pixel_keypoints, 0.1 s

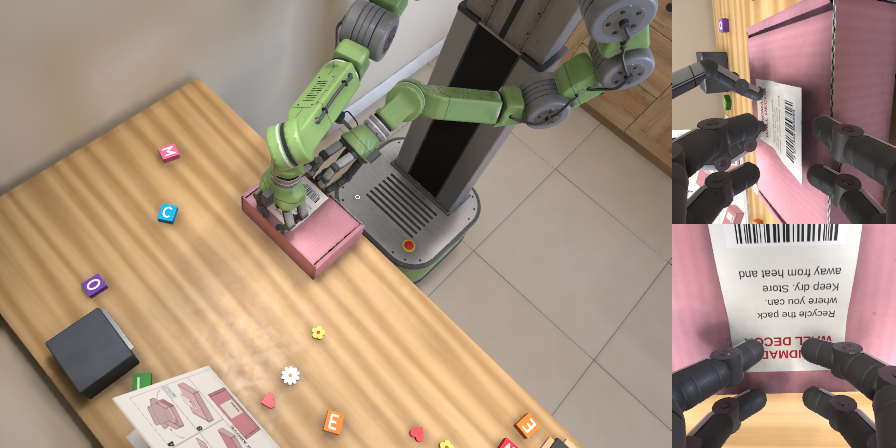R -122 -20 1181, -17 48 86, 71 67 -23, 23, tips 18 -20 146, 18 19 146, -18 20 146, -18 -20 146. L -31 -96 1211, -73 67 12, 27 12 95, 32, tips 18 24 146, 18 -24 146, -18 -24 146, -18 24 147. Base. Camera 1140, 13 -44 -89

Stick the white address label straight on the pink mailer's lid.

R447444514434476513451500511t499495502i500506503m500500500r500500501 L524378501487438498480432504t500499500i500500500m500500500r500500500 B500500500
